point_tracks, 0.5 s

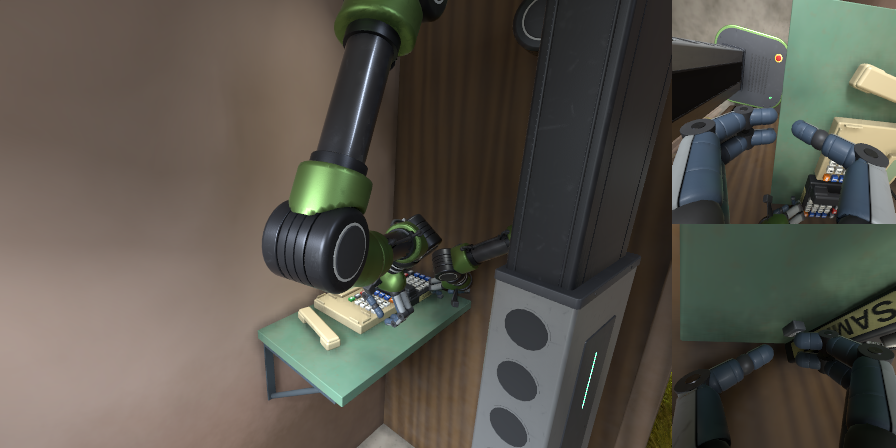R 366 228 1188, -7 46 89, -99 -15 0, 20, tips 0 -19 130, 12 18 130, -12 18 131. L 117 227 828, 1 95 30, -71 -21 68, 14, tips 0 16 130, 12 -15 131, -12 -14 130. Base. Camera 1392, 0 -95 -30
0: (456.2, 279.2, 1.082)
1: (448.8, 291.2, 1.188)
2: (437.1, 289.5, 1.188)
3: (0.000, -0.019, 0.130)
4: (0.012, 0.018, 0.130)
5: (-0.012, 0.018, 0.131)
10: (386.4, 272.7, 0.792)
11: (379.0, 316.3, 0.839)
12: (390.5, 322.0, 0.816)
13: (0.000, 0.016, 0.130)
14: (0.012, -0.015, 0.131)
15: (-0.012, -0.014, 0.130)
base: (0.000, 0.000, 0.000)

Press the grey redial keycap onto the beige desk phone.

0: (462.2, 284.4, 1.052)
1: (454.3, 296.3, 1.158)
2: (442.1, 294.6, 1.158)
4: (0.012, 0.018, 0.132)
10: (386.3, 272.7, 0.792)
11: (378.8, 316.2, 0.840)
12: (390.6, 321.9, 0.816)
13: (0.000, 0.016, 0.131)
15: (-0.012, -0.015, 0.130)
